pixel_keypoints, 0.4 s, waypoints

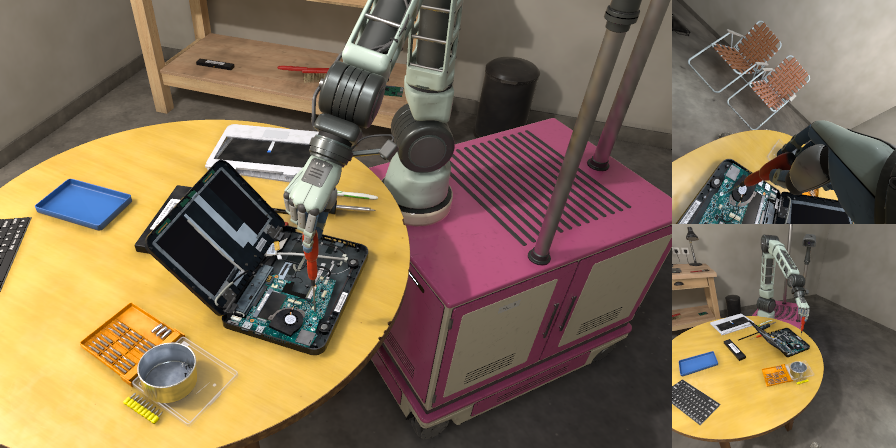R -34 17 844, -10 79 61, -46 50 -73, 3, tips 14 33 104, 16 62 108, 5 34 54, -8 32 49, -18 32 45. Camera 1523, 0 -75 -66

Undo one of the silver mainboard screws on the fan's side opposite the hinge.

R487418493483513494474519502t501512495i500486498r500500500l500500500
